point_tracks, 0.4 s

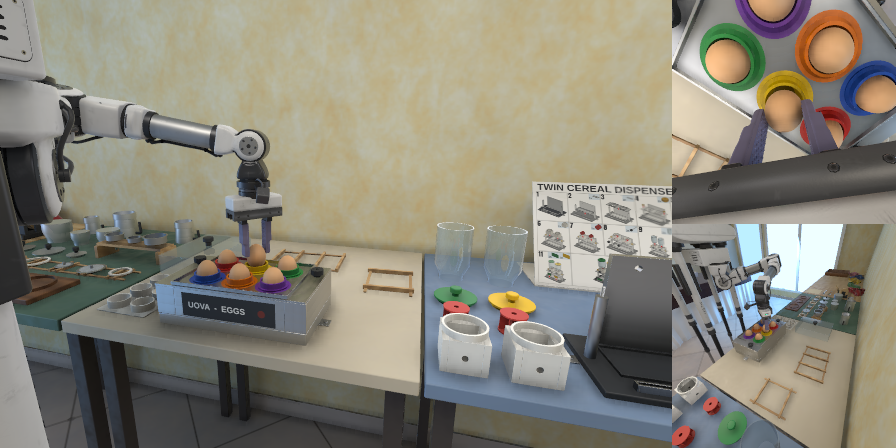R -177 55 761, -2 97 23, -79 13 -60, 37. Base. Camera 370, 1 -97 -23
0: (253.1, 194.3, 0.733)
1: (266.9, 245.7, 0.778)
2: (242.8, 250.2, 0.743)
base: (0.000, 0.000, 0.000)

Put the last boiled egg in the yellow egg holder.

0: (253.5, 203.5, 0.737)
1: (271.0, 253.2, 0.788)
2: (239.2, 259.7, 0.742)
